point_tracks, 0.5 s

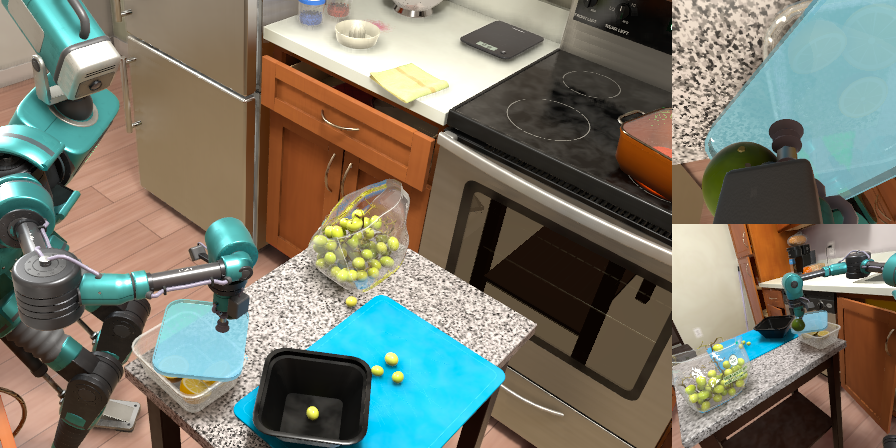R -198 182 1316, -15 82 56, -58 38 -72, 0. Camera 1817, 8 -79 -61
0: (226.2, 273.5, 1.249)
1: (225.4, 324.4, 1.323)
2: (217.5, 329.9, 1.309)

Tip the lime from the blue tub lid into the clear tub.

0: (191.7, 286.3, 1.222)
1: (191.9, 338.2, 1.294)
2: (186.9, 345.4, 1.278)
